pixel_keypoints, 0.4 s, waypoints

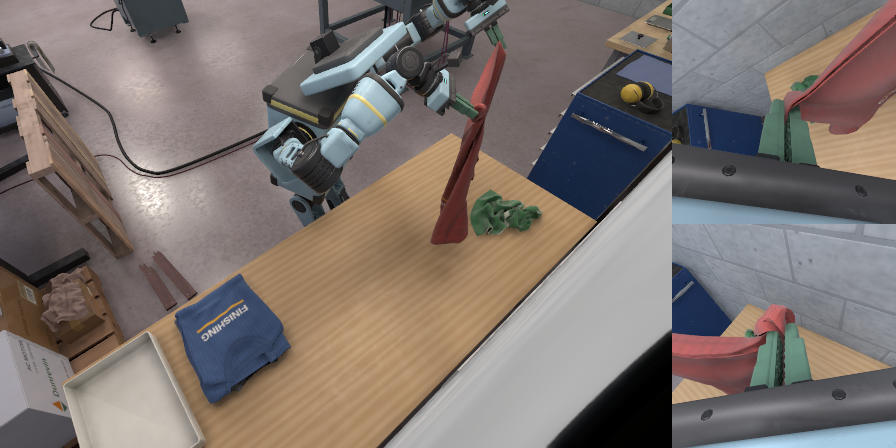R 337 -279 847, 86 42 28, -19 79 -59, 5. L 503 -542 1043, 59 76 28, -79 47 40, 3. Base. Camera 1207, -3 -60 -80

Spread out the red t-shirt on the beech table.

R596293500633328497634335502 L644180500660236498664232502 B472476546
